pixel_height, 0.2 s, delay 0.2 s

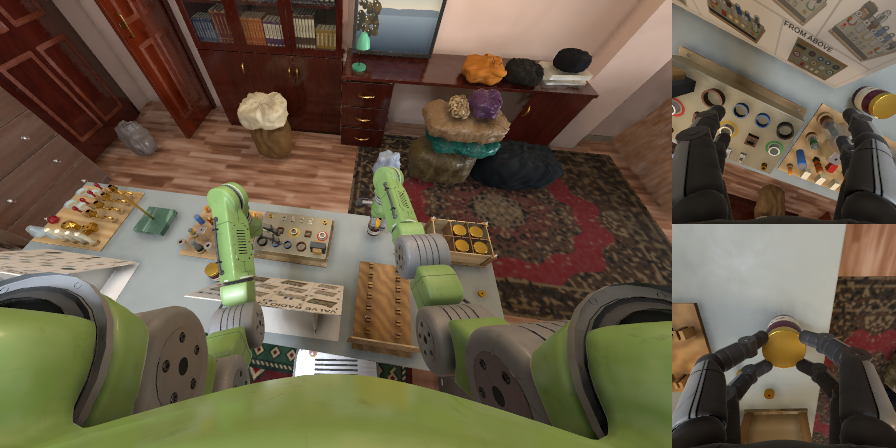R 167 786 492, 0 100 0, 12 0 99, 33, tips 19 -24 146, 18 24 145, -18 22 145, -18 -22 145. L -276 709 353, 0 100 0, -95 0 -31, 126, tips 18 74 147, 18 -74 147, -18 -74 147, -18 74 147. Base. Camera 875, 0 85 52, 100 0 0

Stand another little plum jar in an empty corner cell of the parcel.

R376218110500500500485t499520492i500471488m500475490r500525490 L257243166500500500500m500500500r500500500 B500500500
